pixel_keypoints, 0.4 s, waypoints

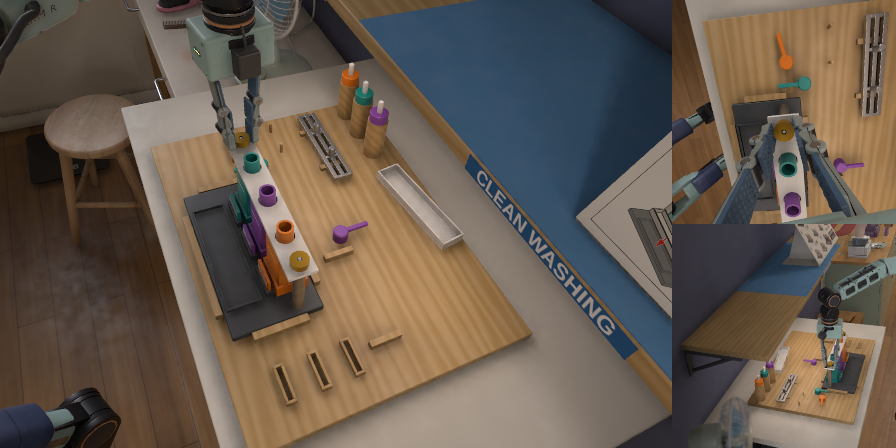R -147 -141 756, -8 62 78, 83 -39 40, 25. Base. Camera 671, 8 -62 -78

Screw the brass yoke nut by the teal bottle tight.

R397259498393357514415366484 B500500500
